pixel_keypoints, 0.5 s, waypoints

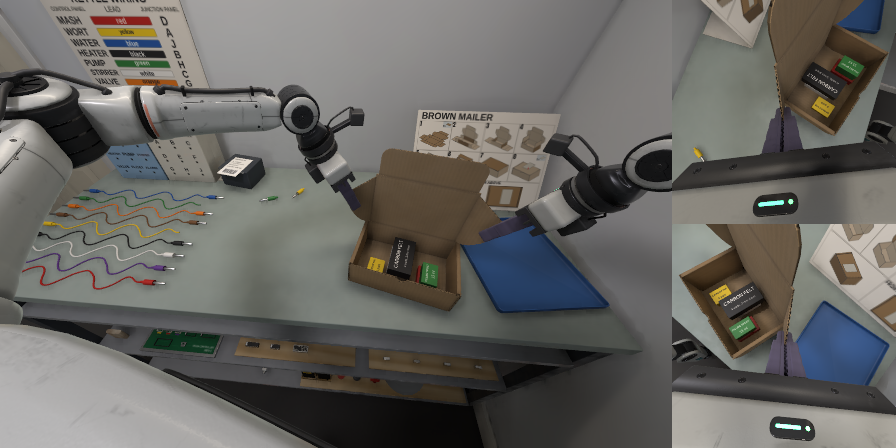R 329 22 497, -21 36 91, 88 -34 34, 2. L 43 -52 569, 41 52 75, 37 65 -66, 2. Base. Head 20 45. Camera 521, 0 -71 -71

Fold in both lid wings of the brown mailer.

R691487477639517497646516485 L506431451523477485519472473 B500500500 E499500
